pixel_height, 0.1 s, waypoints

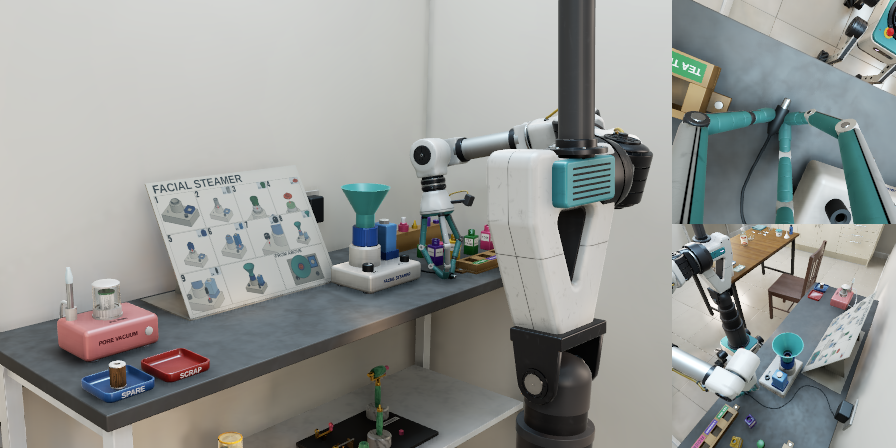R 267 519 1844, 14 98 -17, -78 0 -62, 5, tips 0 -18 197, 4 3 199, -3 3 200. Camera 533, 0 21 98, 100 0 0

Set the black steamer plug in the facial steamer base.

R439262041494482527563t500535485i452472465m548471464
